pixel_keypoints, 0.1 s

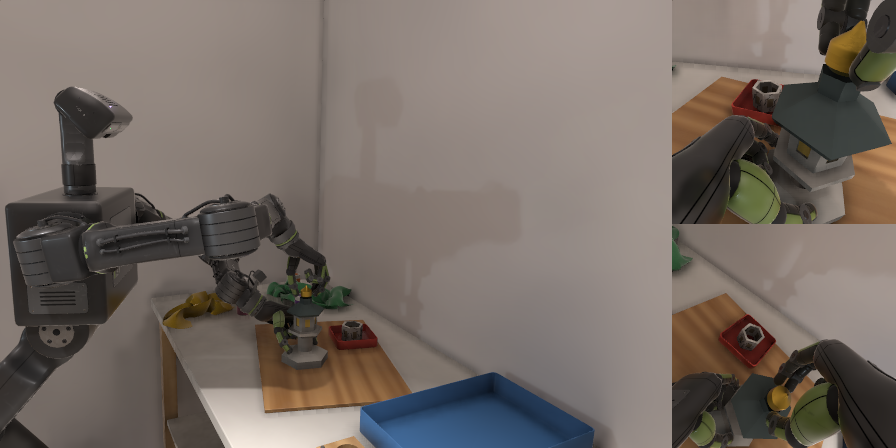R -73 159 1229, -6 98 19, 91 -3 41, 30, tips 15 25 124, 24 70 125, 6 69 125, -10 40 66, -22 39 59. L -88 299 1274, 45 83 -34, -72 11 -68, 46, tips 23 -6 124, 18 -89 126, 6 -44 73, -10 -41 65, -22 -39 58. Base. Camera 569, 3 -98 -18

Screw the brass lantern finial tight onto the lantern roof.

R471525499463601495475595504t500504500i500497500m500497500r500500499l500500500 L444620501453689504472679500t492499500i498502500m500500499r500500500l500500500 B500500500
